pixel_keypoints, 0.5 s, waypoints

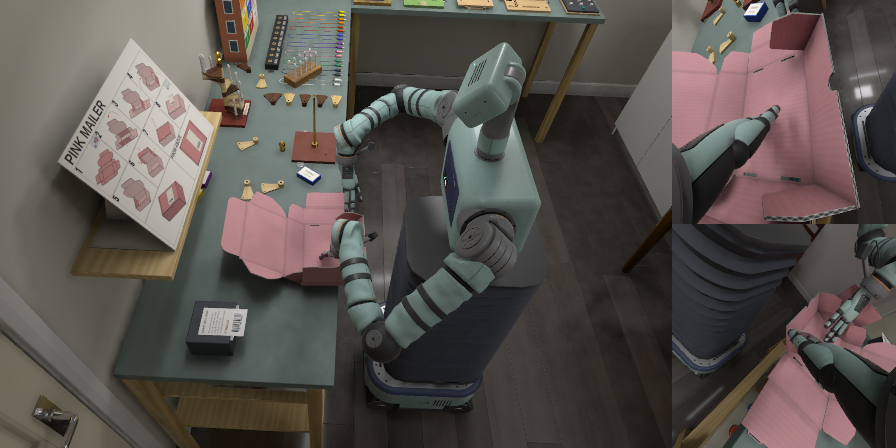R 40 -102 1543, -4 43 90, 0 90 -43, 24, tips 47 87 62, 23 121 80, 4 127 89. L 21 138 1387, 24 82 52, 62 29 -73, 26, tips 47 -87 63, 22 -121 81, 4 -130 84. Base. Camera 2042, 2 -63 -78

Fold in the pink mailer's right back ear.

R493399541493424536493443530t500500500i501500500m500502496 L494523509510575507503570500t500500500i500499499m500517515 B500500500
